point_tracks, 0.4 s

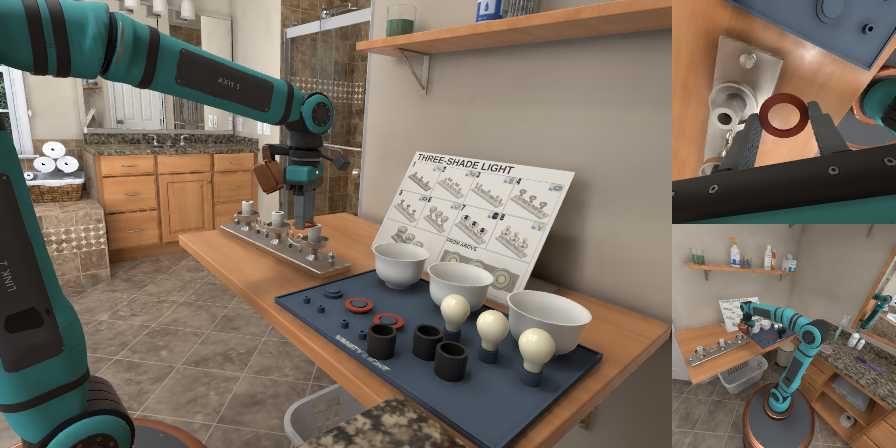R -68 -7 879, -5 97 25, -25 23 -94, 50. Base. Camera 1156, 5 -96 -26
0: (305.0, 163.9, 0.849)
1: (308.5, 216.0, 0.912)
2: (298.1, 223.4, 0.846)
base: (0.000, 0.000, 0.000)

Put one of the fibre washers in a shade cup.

0: (282.0, 152.3, 0.938)
1: (285.6, 200.7, 0.998)
2: (276.2, 205.6, 0.941)
